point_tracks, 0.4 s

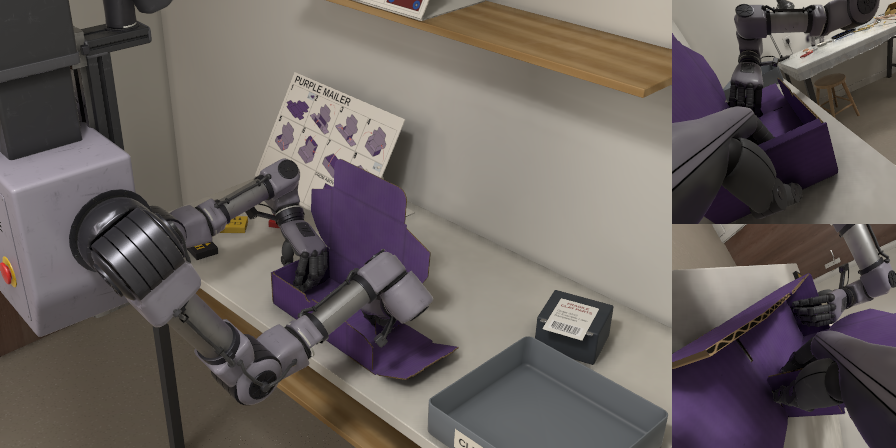R 103 208 1834, 29 57 77, -68 -44 58, 4, tips 16 47 124, 22 60 124, 5 73 122, -13 70 122, -33 72 109. L -82 132 1955, -8 98 20, -66 -20 73, 13, tips 15 -23 124, 21 -50 126, 5 -52 124, -11 -52 120, -30 -56 109. Base. Camera 1872, -2 -87 -50
0: (370.5, 296.2, 1.742)
1: (390.6, 329.5, 1.827)
2: (382.1, 323.5, 1.841)
3: (0.016, 0.047, 0.124)
4: (0.022, 0.060, 0.124)
5: (0.005, 0.073, 0.122)
6: (-0.013, 0.070, 0.122)
7: (-0.033, 0.072, 0.109)
10: (300.7, 230.1, 1.932)
11: (292.1, 283.0, 1.967)
12: (301.7, 286.8, 1.943)
13: (0.015, -0.023, 0.124)
14: (0.021, -0.050, 0.126)
15: (0.005, -0.052, 0.124)
16: (-0.011, -0.052, 0.120)
17: (-0.030, -0.056, 0.109)
base: (0.000, 0.000, 0.000)

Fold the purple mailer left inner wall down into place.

0: (369.9, 301.8, 1.748)
1: (389.2, 334.8, 1.833)
2: (382.1, 329.8, 1.845)
3: (0.019, 0.063, 0.118)
4: (0.021, 0.043, 0.117)
7: (-0.033, 0.073, 0.109)
10: (297.0, 228.7, 1.929)
11: (290.1, 281.2, 1.971)
12: (303.5, 285.8, 1.937)
13: (0.015, -0.024, 0.125)
14: (0.022, -0.065, 0.125)
15: (0.005, -0.063, 0.125)
16: (-0.013, -0.063, 0.121)
17: (-0.032, -0.065, 0.109)
